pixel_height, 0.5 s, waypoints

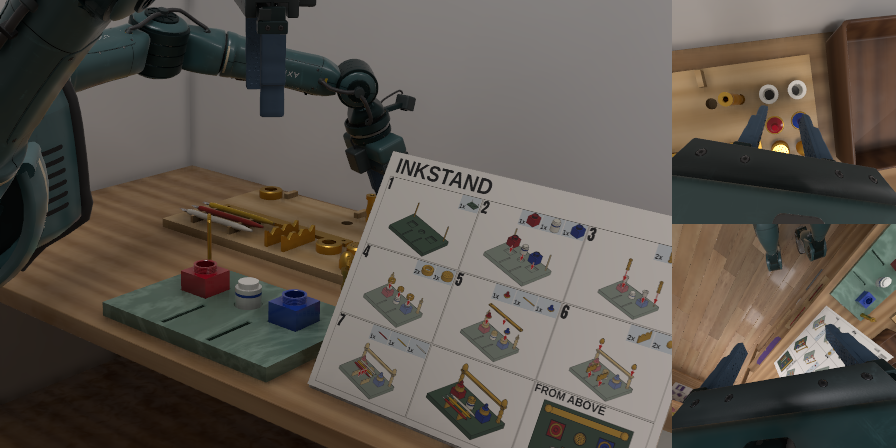R -60 212 1020, 0 100 0, -17 0 98, 110. L 105 524 1688, 32 93 18, 49 0 -87, 45. Base. Camera 613, 1 32 95, 100 -3 0

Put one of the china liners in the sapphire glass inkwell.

R263088401500500500500 L396211059501487500500 B500500500
